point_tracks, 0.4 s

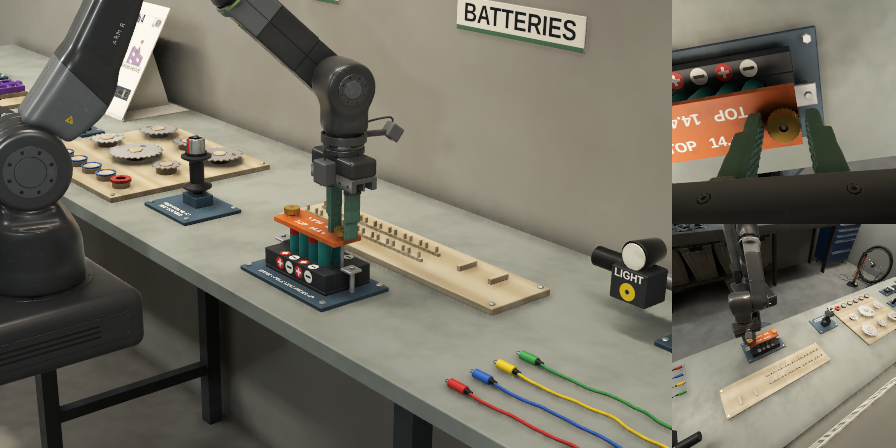R 10 6 1725, -1 94 33, 56 28 -78, 33. Camera 693, 1 -94 -34
0: (342.6, 151.8, 1.685)
1: (332.1, 222.2, 1.746)
2: (351.5, 231.9, 1.704)

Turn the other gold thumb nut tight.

0: (342.3, 152.0, 1.685)
1: (326.2, 224.1, 1.737)
2: (356.4, 230.1, 1.713)
